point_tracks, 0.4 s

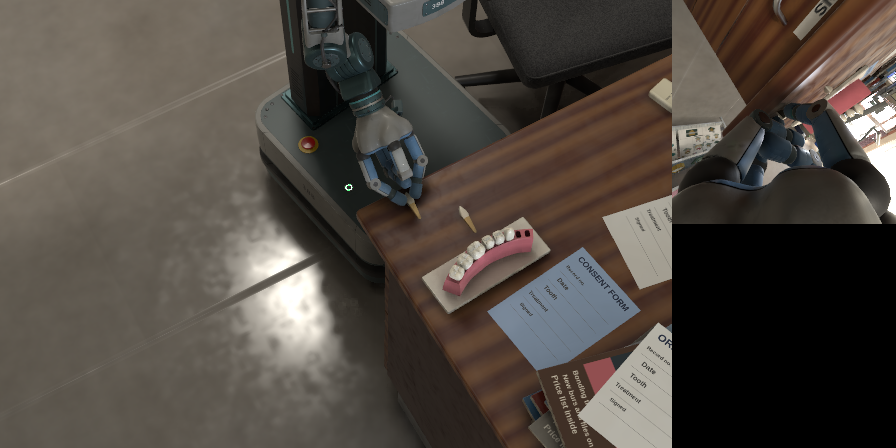R 125 -55 1985, 40 89 21, 27 10 -96, 0, tips 0 22 128, 13 0 159, 0 -18 95, -12 0 158. Base. Camera 1737, -3 -48 -88
0: (378.7, 130.3, 1.960)
1: (403.5, 191.4, 1.994)
2: (407.2, 192.2, 1.975)
3: (0.000, 0.022, 0.128)
4: (0.013, 0.000, 0.159)
5: (0.000, -0.018, 0.095)
6: (-0.012, 0.000, 0.158)
base: (0.000, 0.000, 0.000)

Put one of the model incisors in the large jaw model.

0: (378.6, 130.4, 1.960)
1: (403.4, 191.5, 1.994)
2: (407.2, 192.3, 1.975)
3: (0.000, 0.029, 0.121)
4: (0.001, 0.000, 0.153)
5: (0.000, -0.023, 0.096)
6: (-0.005, 0.000, 0.154)
